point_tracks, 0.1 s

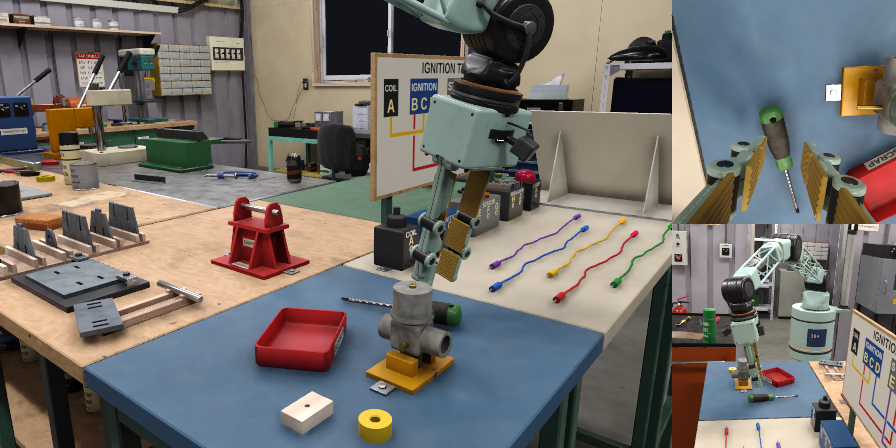R 149 61 810, -18 91 37, -77 10 -63, 42. Camera 359, -1 -97 -25
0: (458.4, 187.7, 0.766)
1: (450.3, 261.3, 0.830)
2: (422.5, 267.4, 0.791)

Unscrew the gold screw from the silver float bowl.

0: (454.6, 172.8, 0.750)
1: (449.9, 253.1, 0.800)
2: (419.4, 252.8, 0.782)
